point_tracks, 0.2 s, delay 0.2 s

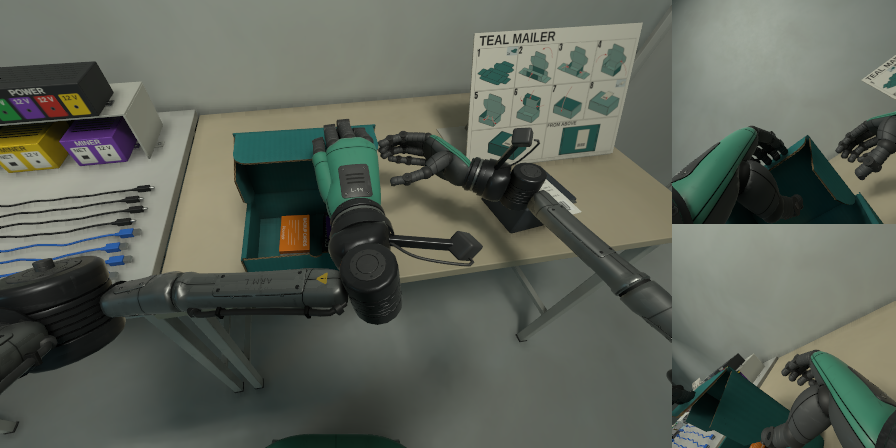R 102 -115 552, -98 21 5, -15 -83 54, 75, tips 15 1 124, 21 90 125, 4 90 125, -13 90 121, -27 92 108. L 22 -84 444, -9 -18 98, 8 98 19, 58, tips 15 -11 124, 21 -84 126, 4 -84 126, -12 -83 121, -27 -85 109. Base. Head 0 42. Camera 1279, 0 -64 -77
0: (454.9, 146.1, 0.546)
1: (396.7, 179.7, 0.527)
2: (384.0, 142.8, 0.578)
3: (0.015, 0.001, 0.124)
4: (0.021, 0.090, 0.125)
5: (0.004, 0.090, 0.125)
6: (-0.013, 0.090, 0.121)
7: (-0.027, 0.092, 0.108)
10: (365.4, 166.3, 0.326)
11: (351.9, 192.7, 0.451)
12: (348.0, 139.3, 0.436)
13: (0.015, -0.011, 0.124)
14: (0.021, -0.084, 0.126)
15: (0.004, -0.084, 0.126)
16: (-0.012, -0.083, 0.121)
17: (-0.027, -0.085, 0.109)
base: (0.000, 0.000, 0.000)
head: (0.000, 0.734)

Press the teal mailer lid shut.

0: (448.5, 124.9, 0.548)
1: (405.1, 173.9, 0.524)
2: (378.7, 141.2, 0.570)
3: (0.015, 0.003, 0.124)
4: (0.021, 0.091, 0.125)
6: (-0.013, 0.091, 0.121)
7: (-0.027, 0.093, 0.108)
10: (364.7, 166.1, 0.328)
11: (351.3, 192.5, 0.453)
12: (347.6, 140.7, 0.439)
14: (0.020, -0.082, 0.125)
15: (0.004, -0.082, 0.125)
17: (-0.027, -0.085, 0.110)
head: (0.002, 0.734)
